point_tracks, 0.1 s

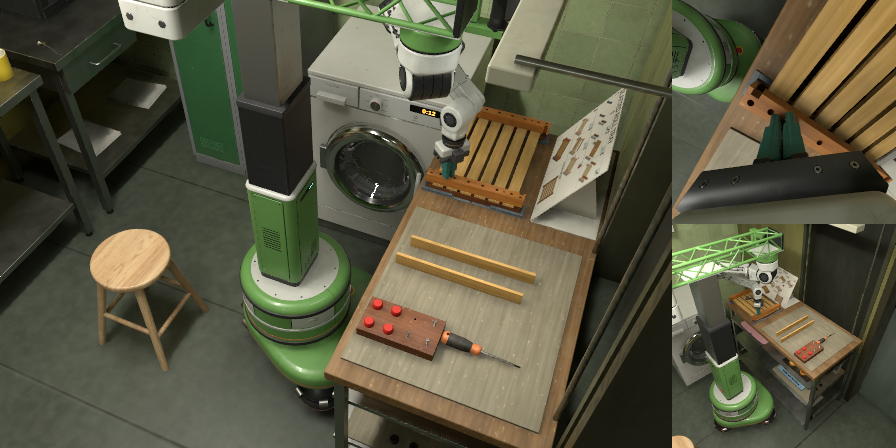R 342 -156 2011, 1 68 73, 92 -29 26, 7. Base. Camera 2311, -1 -68 -73
0: (452.0, 141.8, 1.923)
1: (443.2, 173.2, 2.007)
2: (451.1, 170.8, 2.014)
base: (0.000, 0.000, 0.000)

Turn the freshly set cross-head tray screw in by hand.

0: (451.9, 142.0, 1.922)
1: (442.9, 172.1, 2.011)
2: (451.1, 172.5, 2.010)
